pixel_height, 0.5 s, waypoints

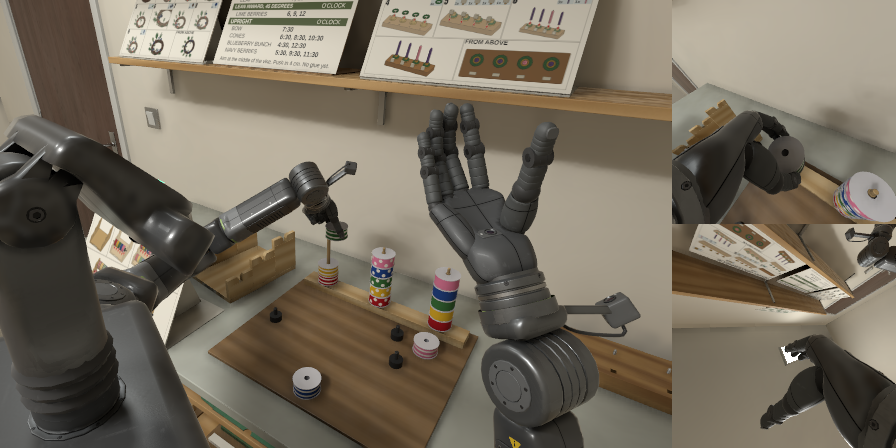R 147 72 362, -10 -99 2, -27 5 96, 96, tips 15 -12 123, 21 106 124, 4 106 125, -13 107 122, -28 104 102. L 12 461 936, 42 90 13, 30 -1 -96, 54, tips 15 -11 124, 23 -79 126, 6 -80 126, -10 -42 56, -22 -41 51. Base. Camera 692, 1 43 90, 100 -2 0

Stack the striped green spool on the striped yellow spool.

R496124620500500499500t500500500i500500500r500500500l500500500 L328218235500504500484t500487499i499504500m500508499r501500500l501500500
